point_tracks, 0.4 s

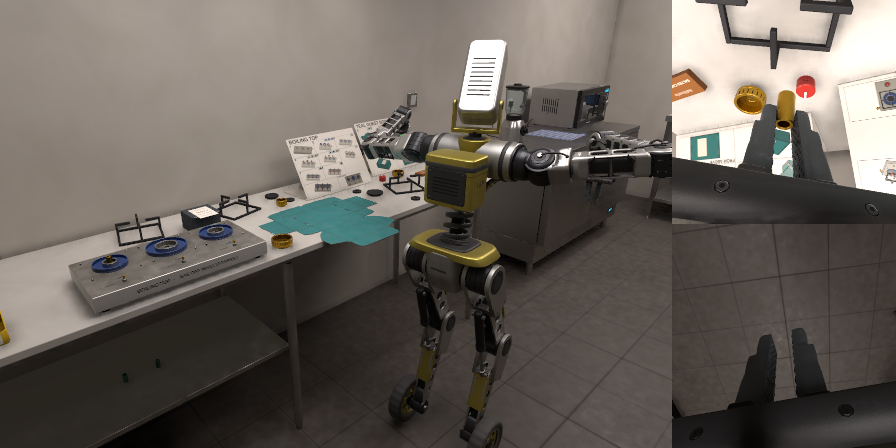R 876 -81 1587, 3 92 38, -72 -25 65, 16. L 300 -358 2255, -3 69 72, -99 6 -10, 15. Base. Camera 702, -3 -93 -37
0: (596.8, 165.6, 1.541)
1: (595.8, 200.6, 1.575)
2: (584.6, 198.4, 1.598)
10: (399.7, 128.9, 2.169)
11: (393.0, 149.8, 2.253)
12: (400.0, 149.5, 2.257)
base: (0.000, 0.000, 0.000)

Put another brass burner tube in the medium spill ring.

0: (596.7, 165.6, 1.540)
1: (595.7, 200.6, 1.575)
2: (584.5, 198.4, 1.598)
10: (399.3, 128.8, 2.168)
11: (394.2, 149.6, 2.253)
12: (398.3, 149.4, 2.255)
base: (-0.070, -0.006, 0.178)
